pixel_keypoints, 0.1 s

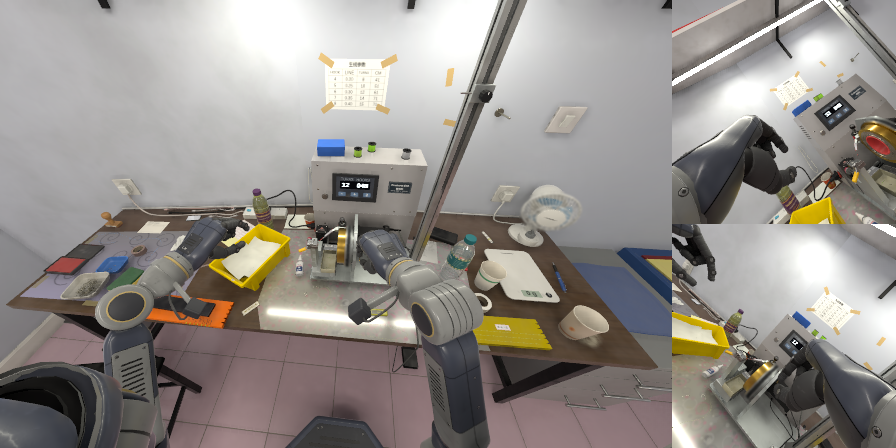R 60 77 513, -17 32 93, -29 -92 26, 0, tips 15 37 124, 16 57 125, 6 44 68, -10 42 60, -22 41 54. L -224 29 537, 33 0 94, -28 96 9, 13, tips 15 -27 124, 15 -66 125, 6 -44 74, -10 -40 66, -21 -39 60. Base. Head 6 43. Camera 1467, 0 -73 -68

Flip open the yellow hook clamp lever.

R542542536526565527523550530t500502499i500498499m500500500l501499500 L366532534408533527410518528t500500500i500501500m500500500r500500500l500500500 B500500500
